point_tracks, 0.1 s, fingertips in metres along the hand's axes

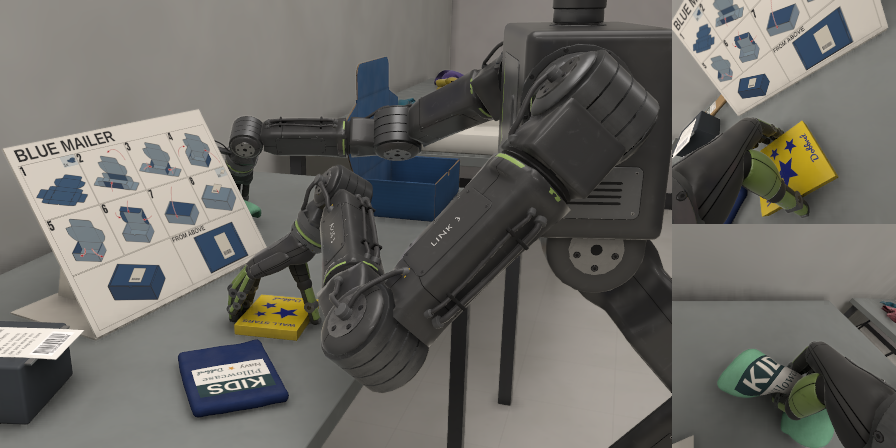R -247 -15 1578, -16 95 25, -27 -29 92, 3, tips 15 30 124, 21 45 124, 4 49 124, -12 47 121, -27 49 110. L -88 133 1100, 0 95 30, 97 8 -24, 96, tips 15 12 123, 21 -103 125, 4 -106 125, -12 -106 122, -27 -101 104. Base. Camera 466, -1 -95 -30
0: (227.0, 161.4, 1.548)
1: (220.8, 217.3, 1.567)
2: (219.5, 214.4, 1.588)
3 thumb: (0.015, 0.030, 0.124)
4 index: (0.021, 0.045, 0.124)
5 middle: (0.004, 0.049, 0.124)
6 ring: (-0.012, 0.047, 0.121)
7 little: (-0.027, 0.049, 0.110)
10: (274.6, 235.9, 1.065)
11: (313.5, 316.0, 1.087)
12: (240.1, 307.9, 1.114)
13 thumb: (0.015, 0.012, 0.123)
14 index: (0.021, -0.103, 0.125)
15 middle: (0.004, -0.106, 0.125)
16 ring: (-0.012, -0.106, 0.122)
17 little: (-0.027, -0.101, 0.104)
base: (0.000, 0.000, 0.000)

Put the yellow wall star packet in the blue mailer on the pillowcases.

0: (227.0, 161.9, 1.548)
1: (220.7, 217.7, 1.568)
2: (219.5, 214.9, 1.588)
3 thumb: (0.015, 0.031, 0.124)
5 middle: (0.004, 0.050, 0.124)
10: (274.3, 234.6, 1.064)
11: (312.1, 314.4, 1.086)
12: (241.7, 307.0, 1.113)
13 thumb: (0.015, 0.008, 0.125)
14 index: (0.021, -0.100, 0.125)
15 middle: (0.004, -0.101, 0.125)
16 ring: (-0.012, -0.102, 0.122)
17 little: (-0.027, -0.096, 0.106)
